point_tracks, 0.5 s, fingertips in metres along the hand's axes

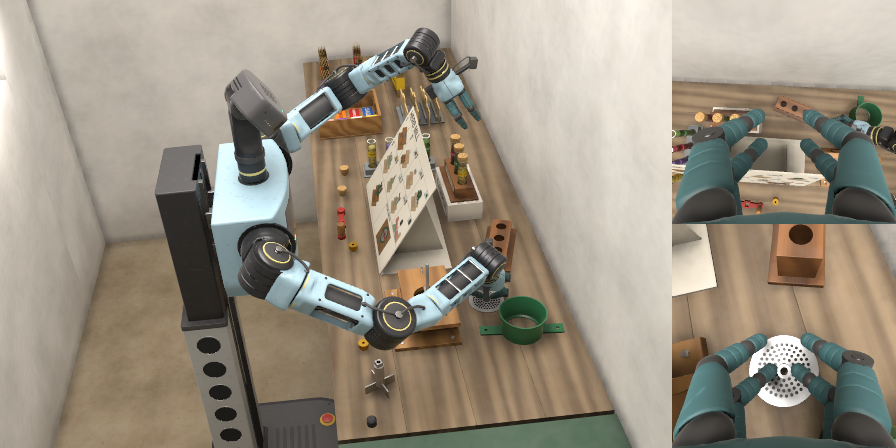R 379 161 1979, 17 36 92, 98 5 -20, 34, tips 19 -25 131, 19 25 131, -19 15 129, -19 -15 129. L 321 -269 1933, 56 62 54, 11 59 -80, 39, tips 19 27 131, 19 -28 131, -19 -27 131, -19 27 131. Base. Camera 2175, -8 -80 -60
0: (486.2, 273.1, 1.869)
1: (475.1, 286.7, 1.985)
2: (496.9, 288.0, 1.974)
3 thumb: (0.019, -0.025, 0.131)
4 index: (0.019, 0.025, 0.131)
5 middle: (-0.019, 0.015, 0.129)
6 ring: (-0.019, -0.015, 0.129)
10: (442.0, 78.0, 1.868)
11: (469.0, 119.3, 1.910)
12: (463.2, 107.8, 1.956)
13 thumb: (0.019, 0.027, 0.131)
14 index: (0.019, -0.028, 0.131)
15 middle: (-0.019, -0.027, 0.131)
16 ring: (-0.019, 0.027, 0.131)
base: (0.000, 0.000, 0.000)

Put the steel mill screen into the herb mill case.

0: (486.2, 273.0, 1.869)
1: (475.2, 286.6, 1.985)
2: (496.9, 288.0, 1.974)
4 index: (0.019, 0.026, 0.131)
5 middle: (-0.019, 0.006, 0.126)
6 ring: (-0.019, -0.004, 0.125)
10: (442.0, 78.1, 1.868)
11: (468.9, 119.3, 1.910)
12: (463.1, 107.8, 1.956)
